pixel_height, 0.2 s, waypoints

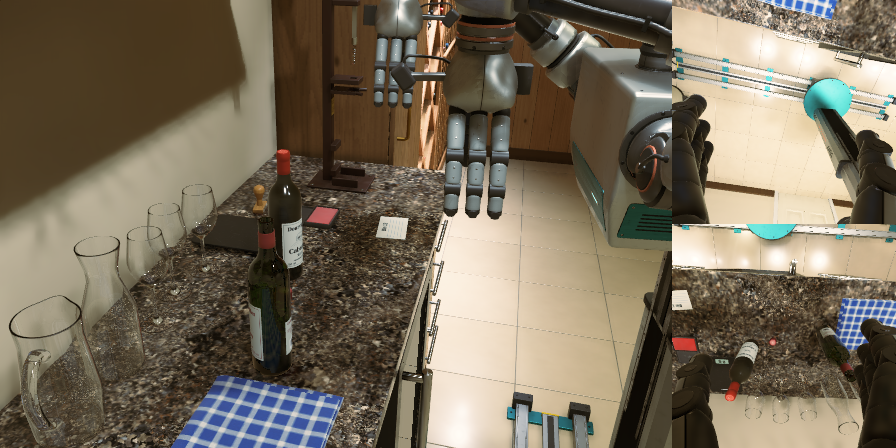R 103 269 1082, 0 100 0, -14 0 -99, 126, tips 0 -75 145, 23 74 147, 0 74 147, -23 74 147. L 157 277 691, 0 100 0, 14 0 99, 126, tips 0 76 145, 23 -74 147, 0 -74 147, -23 -74 147. Base. Camera 758, 0 44 90, 100 0 0

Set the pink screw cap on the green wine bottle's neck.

R395085490 L469176481500500500500 B507548520
